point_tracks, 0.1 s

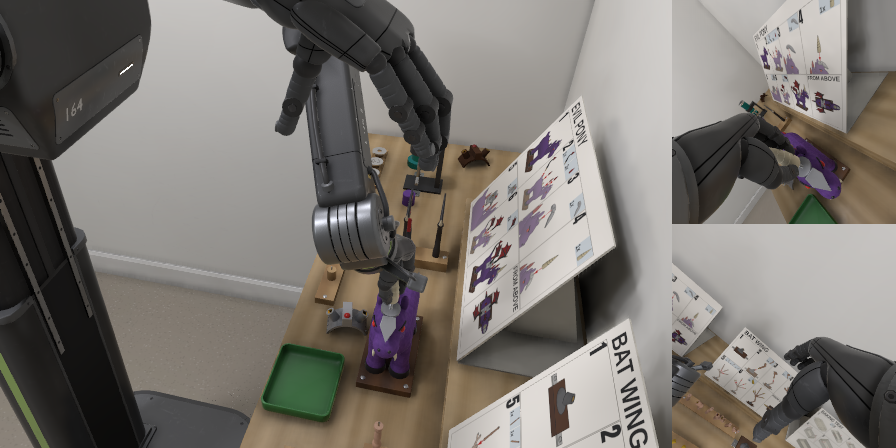R 14 -63 394, -2 79 62, 97 16 -17, 81, tips 13 -10 103, 18 89 104, 3 90 105, -11 90 102, -24 88 86. L 75 89 782, -1 76 65, -50 56 -66, 11, tips 13 -26 104, 20 -50 105, 6 -50 105, -8 -35 47, -18 -35 43. Base. Camera 796, 2 -79 -62
0: (365.0, -63.7, 0.320)
1: (284.7, 120.6, 0.403)
2: (430.8, 140.2, 0.386)
3: (0.013, -0.010, 0.103)
4: (0.018, 0.089, 0.104)
5: (0.003, 0.090, 0.105)
6: (-0.011, 0.090, 0.102)
7: (-0.024, 0.088, 0.086)
10: (397.9, 221.4, 0.704)
11: (385.9, 297.3, 0.772)
12: (396.3, 282.4, 0.792)
13: (0.013, -0.026, 0.104)
14: (0.020, -0.050, 0.105)
15: (0.006, -0.050, 0.105)
16: (-0.008, -0.035, 0.047)
17: (-0.018, -0.035, 0.043)
base: (0.000, 0.000, 0.000)

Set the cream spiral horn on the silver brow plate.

0: (364.9, -64.4, 0.320)
1: (284.5, 120.1, 0.403)
2: (430.7, 139.7, 0.385)
10: (397.2, 226.3, 0.707)
11: (387.3, 298.2, 0.780)
12: (393.9, 288.6, 0.793)
13: (0.014, -0.037, 0.101)
14: (0.019, -0.046, 0.104)
15: (0.005, -0.044, 0.103)
16: (-0.008, -0.034, 0.048)
